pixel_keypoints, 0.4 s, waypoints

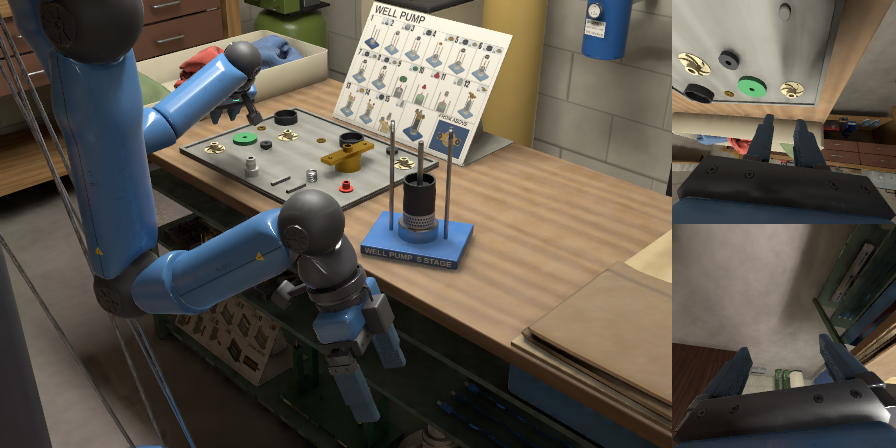R 52 193 1005, 36 87 34, 35 -46 81, 94. L -250 -242 1843, -30 37 88, -89 24 -40, 30. Base. Camera 794, -2 -87 -49

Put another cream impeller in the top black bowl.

R507612500 L387305528367347526387341526 B500500500
